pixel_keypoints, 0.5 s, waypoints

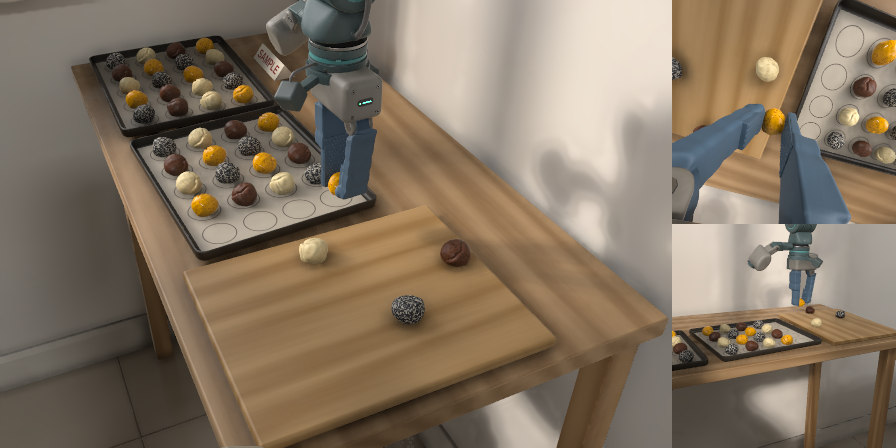R 1 -57 865, -1 81 59, -49 -52 70, 26. Camera 555, 0 -80 -59

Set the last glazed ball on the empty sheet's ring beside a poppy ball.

R495272604502408600487388593
